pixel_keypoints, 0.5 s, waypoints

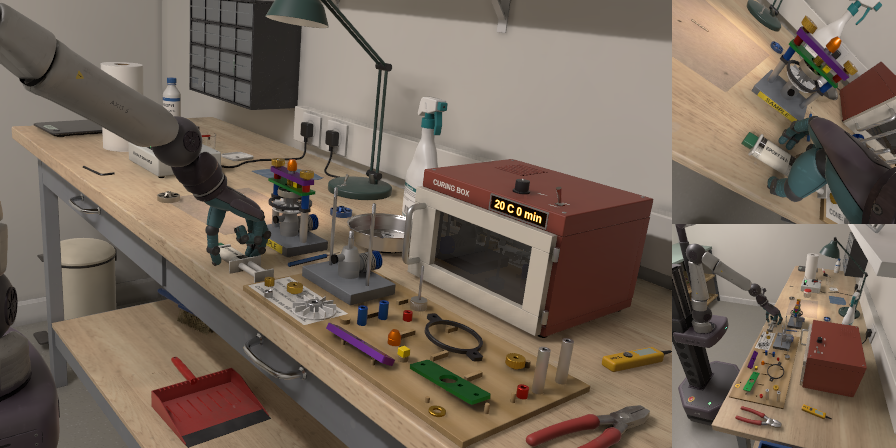R -174 52 1223, -7 95 31, 80 -13 58, 52, tips 15 14 124, 24 81 126, 6 80 126, -10 40 66, -21 39 60. Base. Camera 456, 7 -95 -31

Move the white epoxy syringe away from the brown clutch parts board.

R400444500384549504412541496t500508500i500490500m500489500r500500500l500500500
